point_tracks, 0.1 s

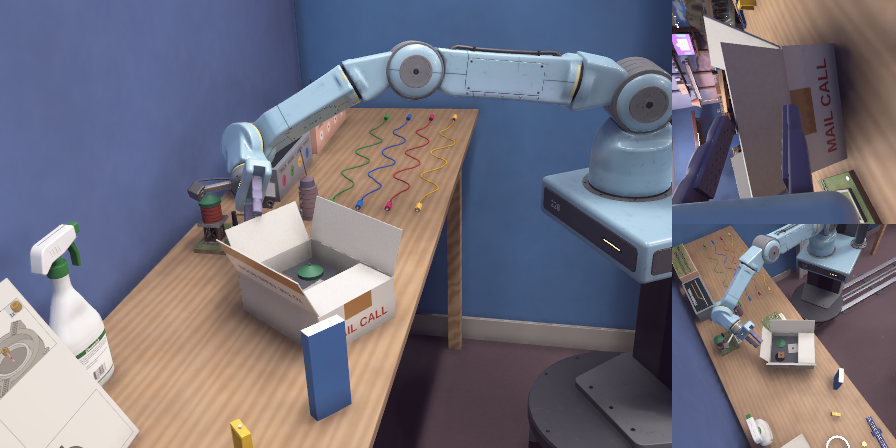R -141 5 1246, 10 76 -64, -28 64 72, 42. Base. Camera 642, -8 -90 -44
0: (248.4, 173.9, 1.322)
1: (253.8, 214.1, 1.224)
2: (246.4, 237.8, 1.268)
base: (0.000, 0.000, 0.000)

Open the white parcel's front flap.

0: (248.2, 170.8, 1.324)
1: (253.6, 210.7, 1.225)
2: (246.2, 234.5, 1.269)
base: (0.000, 0.000, -0.001)
